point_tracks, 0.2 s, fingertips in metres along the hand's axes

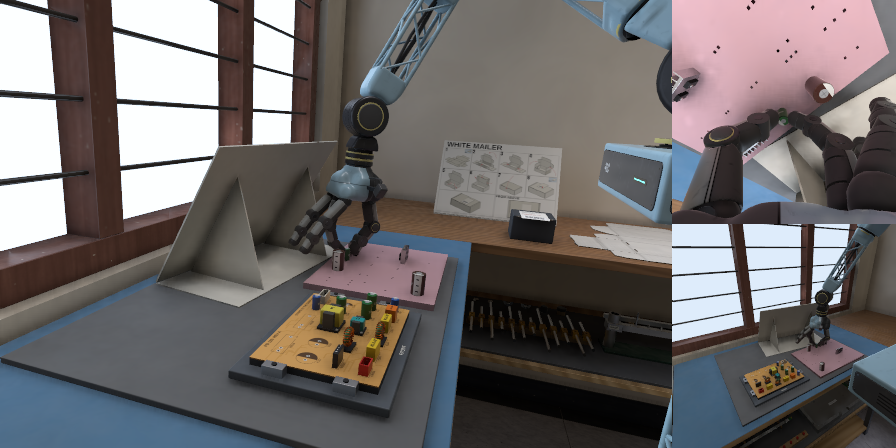R 25 47 983, -13 97 19, -88 -2 -47, 10, tips 0 -19 175, 30 114 166, 0 15 177, -30 113 166. Base. Camera 330, 6 -97 -23
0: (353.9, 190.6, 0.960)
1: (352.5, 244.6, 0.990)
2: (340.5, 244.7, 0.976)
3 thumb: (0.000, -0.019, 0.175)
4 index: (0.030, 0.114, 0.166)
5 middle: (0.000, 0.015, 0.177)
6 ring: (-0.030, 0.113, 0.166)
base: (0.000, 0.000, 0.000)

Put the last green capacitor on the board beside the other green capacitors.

0: (354.4, 184.6, 0.956)
1: (350.9, 239.0, 0.984)
2: (343.0, 239.0, 0.975)
3 thumb: (0.000, -0.010, 0.172)
4 index: (0.030, 0.106, 0.171)
5 middle: (0.000, 0.002, 0.173)
6 ring: (-0.030, 0.105, 0.171)
